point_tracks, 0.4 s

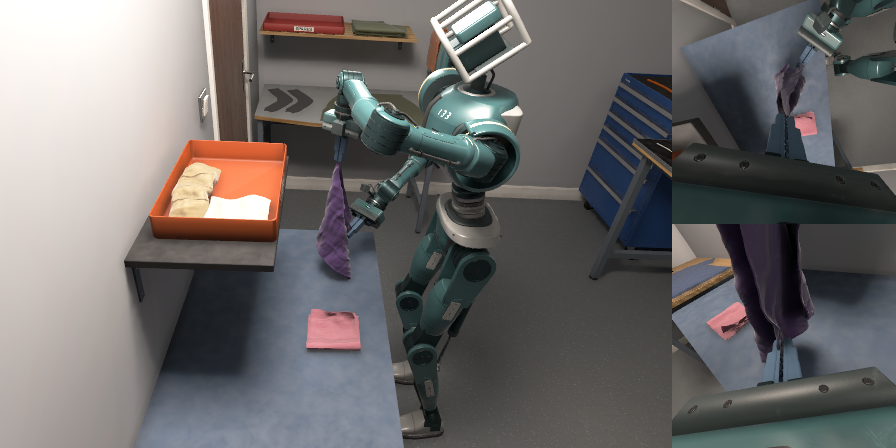R 40 30 1581, -66 68 -33, -72 -42 55, 2. L 10 -192 1384, -13 84 53, 89 34 -32, 2. Base. Camera 1028, 6 -83 -56
0: (370.8, 207.5, 1.620)
1: (349.9, 233.8, 1.574)
2: (344.9, 230.8, 1.587)
10: (344.7, 114.8, 1.320)
11: (341.9, 156.4, 1.380)
12: (335.1, 154.1, 1.387)
base: (0.000, 0.000, 0.000)

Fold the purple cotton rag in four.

0: (365.6, 198.5, 1.648)
1: (350.4, 226.4, 1.594)
2: (345.1, 224.3, 1.603)
10: (344.5, 116.9, 1.312)
11: (341.2, 158.4, 1.373)
12: (334.8, 156.3, 1.379)
